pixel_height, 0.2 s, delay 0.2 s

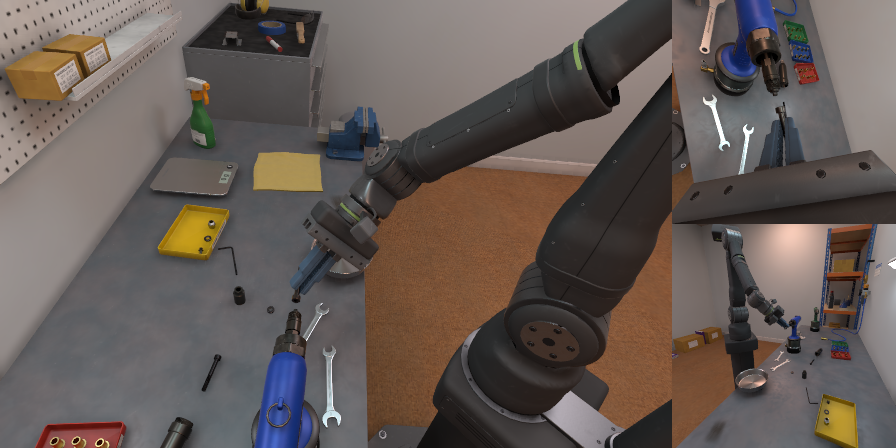R -20 467 383, -59 68 -44, -77 -64 4, 6. Camera 697, 5 66 75, 100 -7 0

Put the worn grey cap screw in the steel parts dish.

R300280230501499500494
